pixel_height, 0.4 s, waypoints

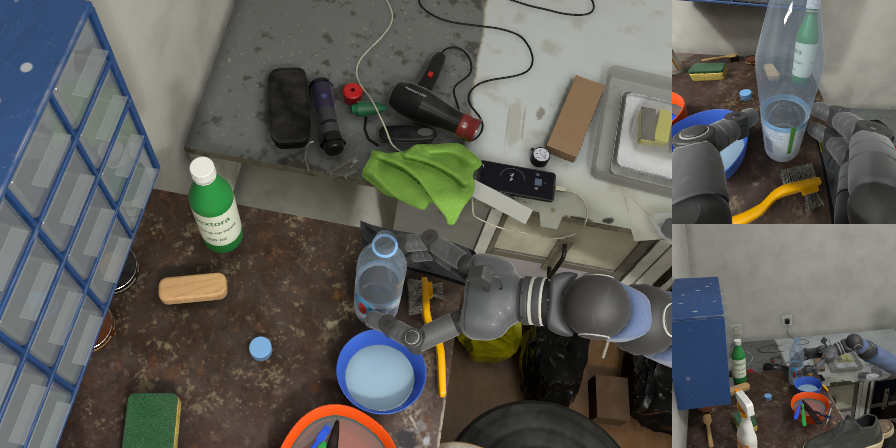R 71 910 357, -90 37 23, 25 0 97, 68, tips 0 -46 177, 15 45 178, -15 45 178. Camera 992, 0 90 45, 100 0 0

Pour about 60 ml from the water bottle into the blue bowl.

R387287082500499500475t500508500i500492500m500492500
